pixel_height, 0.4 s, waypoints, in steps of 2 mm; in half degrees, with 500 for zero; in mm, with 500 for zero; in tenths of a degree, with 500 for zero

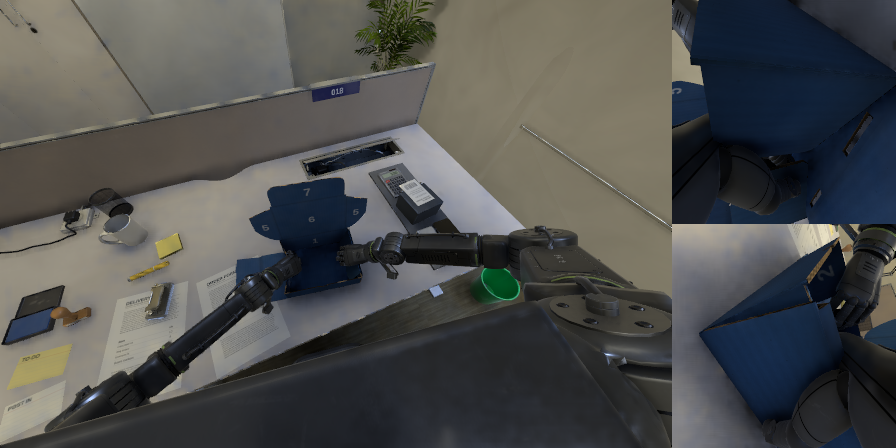R 47 702 327, -11 89 43, -98 -1 -22, 30, tips 9 20 103, 18 62 105, 2 63 105, -11 60 102, -23 58 92. L -154 694 309, -25 71 65, -93 0 -36, 0, tips 11 -33 103, 18 -43 106, 3 -43 104, -11 -41 102, -24 -41 92. Base. Camera 1459, 0 83 56, 100 0 0

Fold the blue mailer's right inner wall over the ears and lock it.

R349260370502501499485t504511498i500492499m501495500r500500500l500500500 L288262381502500500500t505471484i497519490m500505497r501505497l502502499 B500500500
